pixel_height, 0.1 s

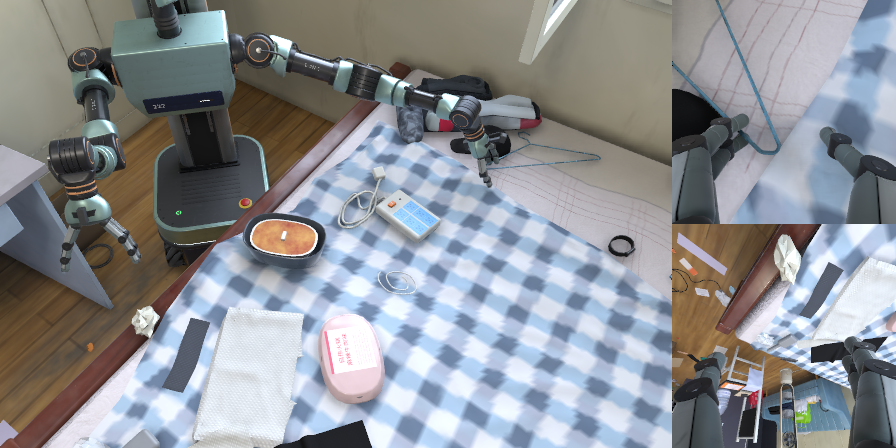R -519 1012 719, 9 87 -49, 98 0 18, 126, tips 0 -75 146, 12 74 147, -12 74 147. L 457 1272 1226, 45 88 -13, -28 0 -96, 78, tips 0 49 146, 12 -46 147, -12 -46 146. Camera 1309, -1 78 63, 100 1 0

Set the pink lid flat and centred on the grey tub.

L490170038498500500501t500500501i500500500m500500500
